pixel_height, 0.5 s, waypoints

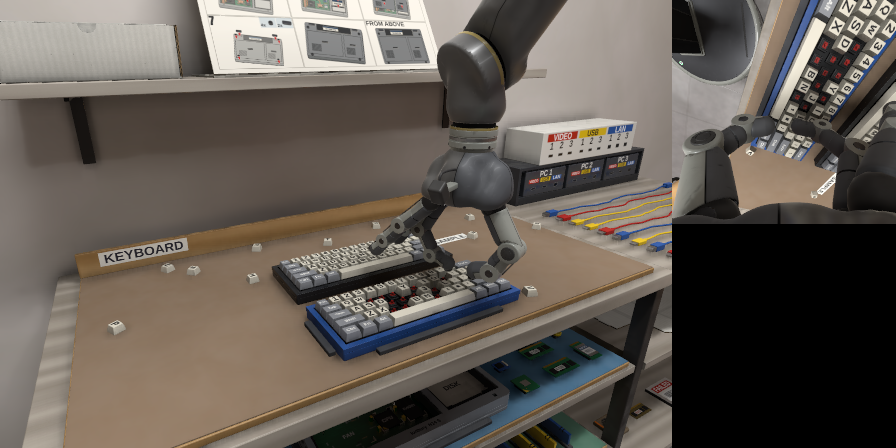R 171 277 550, -1 100 0, -75 0 66, 19, tips 0 -23 158, 30 124 157, 0 19 160, -30 124 157. Base. Camera 352, -1 35 94, 100 2 0

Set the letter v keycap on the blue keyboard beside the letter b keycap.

R521271054500576499498t500502499i500500500m500500500r500501499 B500500500
